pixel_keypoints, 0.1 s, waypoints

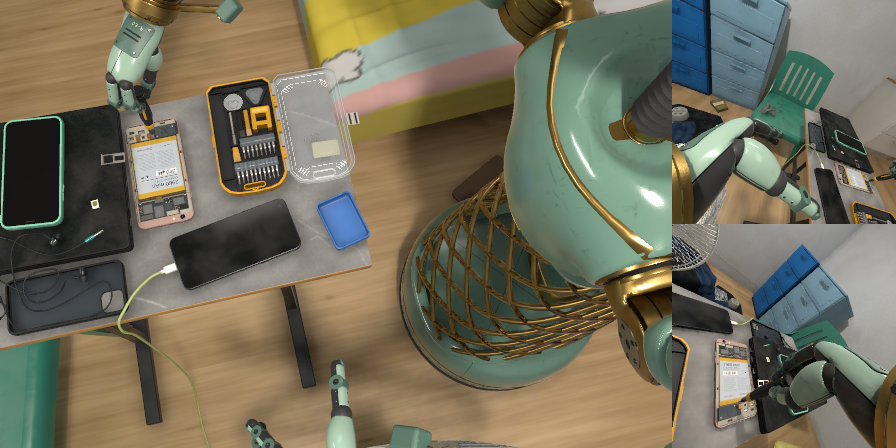R -242 -157 823, -15 38 91, -55 74 -40, 4, tips 12 31 104, 20 48 104, 5 47 105. L -36 165 620, -38 -64 67, 78 -61 -14, 81, tips 13 10 103, 18 -89 104, 3 -89 105. Camera 853, 0 -30 -95

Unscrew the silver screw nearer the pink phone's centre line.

R291215495309299495299315497t503516494i498489495m500494497 L511899500503715500420807500
